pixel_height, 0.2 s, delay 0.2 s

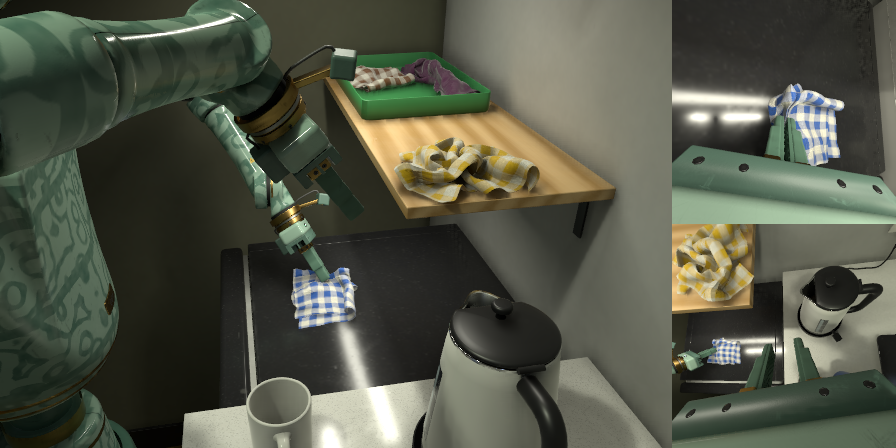R 6 282 563, 53 83 19, 34 0 -94, 28. L -35 656 968, 53 77 -37, -7 -39 -92, 3. Base. Camera 679, -1 48 87, 100 1 0

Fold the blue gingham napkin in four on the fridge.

R344199398 L322273024500500500511 B500500500
